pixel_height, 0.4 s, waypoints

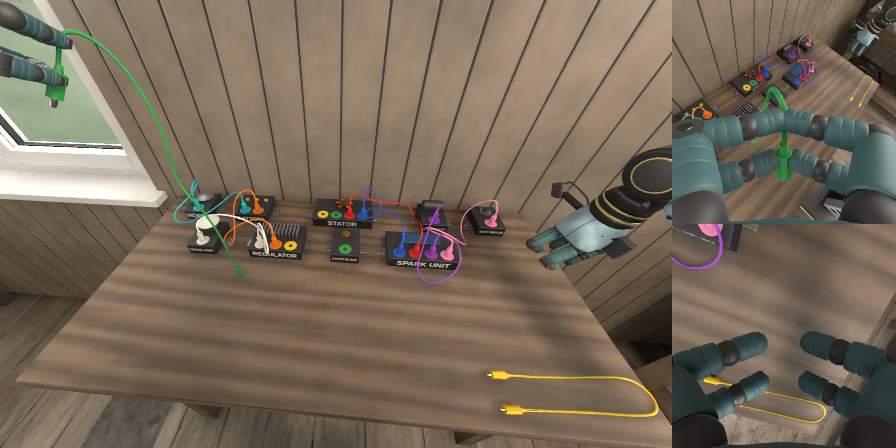R 411 382 315, -5 98 17, 96 0 26, 22, tips 19 -19 109, 19 19 109, -19 19 109, -19 -20 109. L -268 60 307, 73 56 40, 58 -19 -79, 0, tips 19 4 107, 19 -5 107, -19 -11 107, -19 11 106. Base. Camera 527, 0 68 74, 100 0 0

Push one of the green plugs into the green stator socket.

R547258145500500500499i500500500m500500500r500501500 L144053492453517480500t500485485i500520478m500521479r500480480 B500500500
